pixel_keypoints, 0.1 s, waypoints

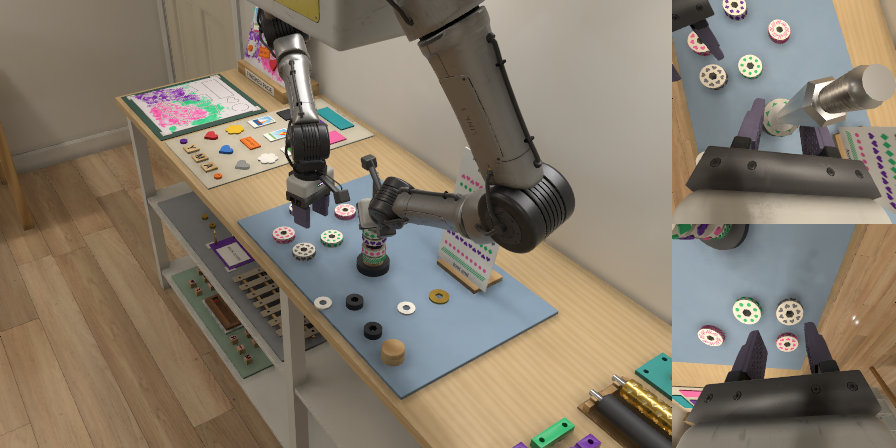R -53 -21 1431, 0 81 58, -63 45 -63, 48. L 82 -11 1384, -13 15 98, 98 -11 15, 45. Camera 1737, 0 -81 -58

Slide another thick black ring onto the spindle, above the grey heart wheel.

R473411500487470504461497496 L550474500554488500523493500
